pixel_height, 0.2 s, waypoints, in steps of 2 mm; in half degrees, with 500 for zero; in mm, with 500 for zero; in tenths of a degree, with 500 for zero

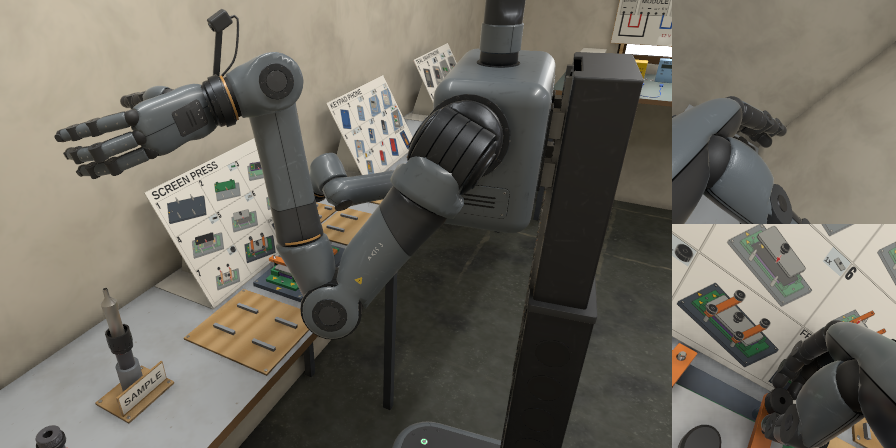R -125 679 1188, 1 100 1, -80 0 60, 25, tips 17 26 124, 25 68 124, 6 67 125, -14 43 56. L -301 198 645, -94 17 31, 28 -16 95, 96, tips 17 13 122, 29 -106 123, 6 -107 125, -18 -107 121. Base. Camera 1545, -1 48 88, 100 3 0

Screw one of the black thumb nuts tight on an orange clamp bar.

R295233433499443501501t499499500i500501500m500500500r500498504 L102121673 B500500500
